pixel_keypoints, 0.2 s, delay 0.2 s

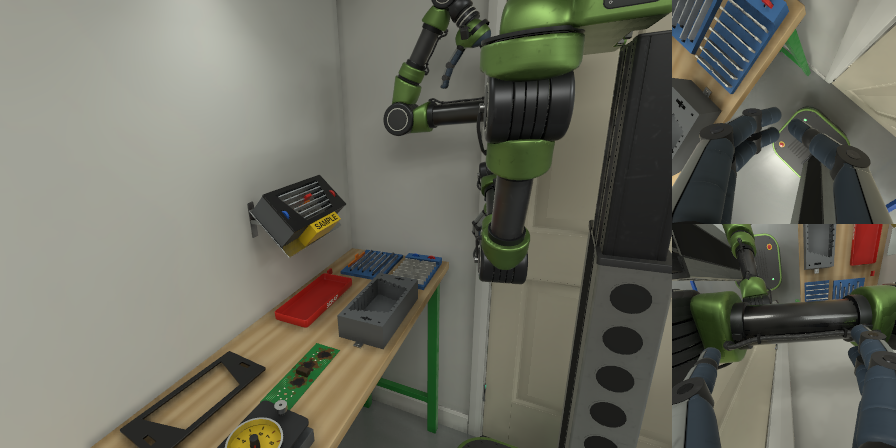R 382 -405 1026, 7 95 31, -86 -9 50, 126, tips 0 -75 146, 12 74 147, -12 74 147. L 484 45 1192, -23 83 50, 97 18 15, 7, tips 0 13 146, 12 -11 146, -12 -11 146. Base. Camera 1471, -7 -95 -31

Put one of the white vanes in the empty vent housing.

R633216503659281502606290502 L661472502647520501641518502t500500500i500499501m500500500 B593478532
